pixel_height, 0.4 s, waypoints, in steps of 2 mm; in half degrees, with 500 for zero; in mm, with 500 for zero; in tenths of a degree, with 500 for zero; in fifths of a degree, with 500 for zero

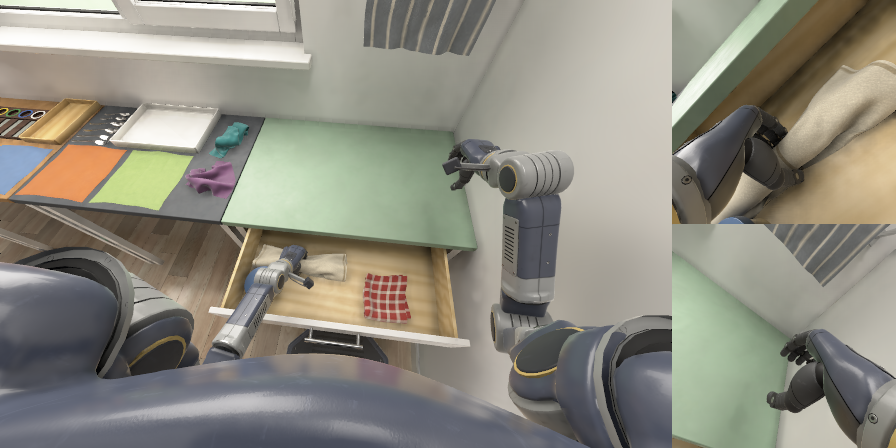R 299 427 395, 3 97 26, 11 -26 96, 60, tips 15 9 124, 21 84 125, 4 84 125, -12 84 122, -27 87 109. L -133 820 299, 3 99 10, -28 10 -95, 39, tips 18 -5 124, 21 -62 125, 3 -57 127, -13 -55 123, -29 -52 110. Base. Head 7 60. Camera 1495, 0 87 50, 100 0 0

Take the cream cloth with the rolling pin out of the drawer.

R453171534500500500499t500500500i500500500m500500500r500500500l500500500 L301262338500500500482t500458491i499520493m502511494r501505497l502498500 B500500500
